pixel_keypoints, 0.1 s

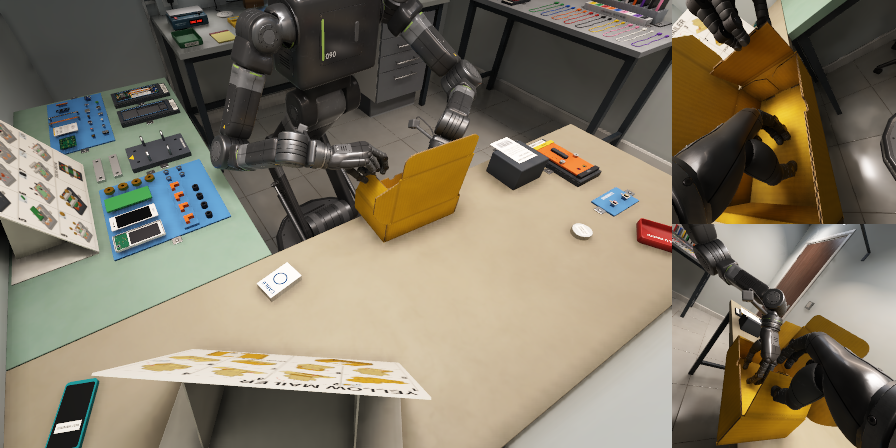R 94 -129 928, 57 51 64, 81 -47 -34, 35, tips 14 22 124, 24 72 126, 7 71 125, -10 40 66, -22 39 59. L 218 -70 1037, 1 69 73, 68 -54 50, 33, tips 15 -23 124, 23 -71 125, 6 -71 125, -10 -40 67, -22 -39 59. Base. Camera 1524, -1 -69 -73

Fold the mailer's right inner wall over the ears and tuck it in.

R508378496525431495542417497t501501500i500496500m500498500r500500499l500500500 L581417512581458513569474510t502502501i501495501m500497501r499500500l500500500
